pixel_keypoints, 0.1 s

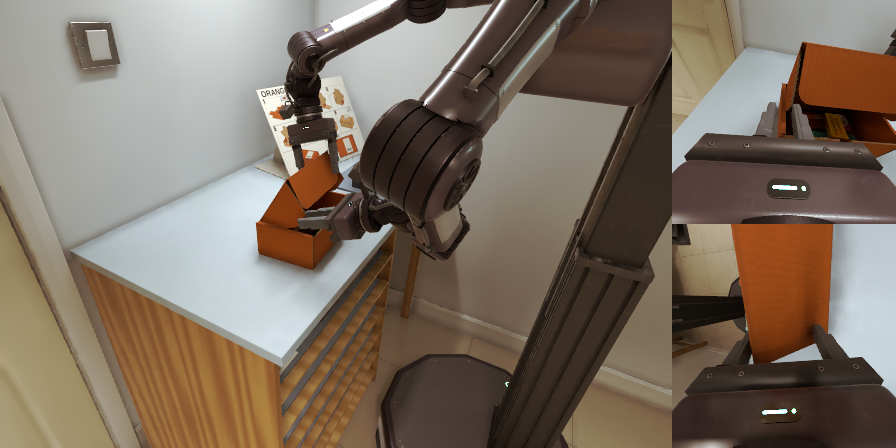R -43 -131 934, 16 97 19, -89 6 45, 82. L -57 -10 767, -86 6 51, 41 -49 76, 23. Base. Camera 513, 4 -86 -51

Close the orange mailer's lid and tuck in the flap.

R473347502499416504465424500 L523487497474487494466500500 B500500500
